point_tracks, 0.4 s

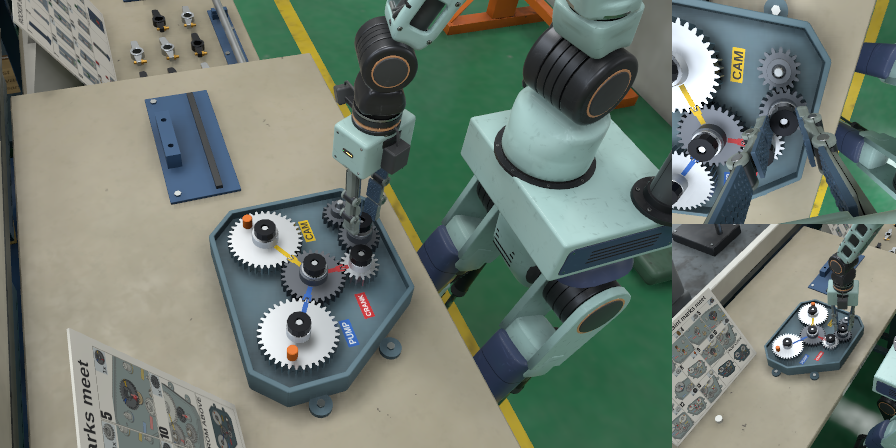R 39 -16 980, -7 65 76, 71 -50 49, 31. Base. Camera 828, 7 -65 -75
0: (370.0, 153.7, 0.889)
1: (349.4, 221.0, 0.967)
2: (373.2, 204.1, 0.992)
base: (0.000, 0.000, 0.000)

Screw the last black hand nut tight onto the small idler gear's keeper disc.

0: (370.1, 153.6, 0.889)
1: (345.8, 223.5, 0.963)
2: (376.5, 201.7, 0.996)
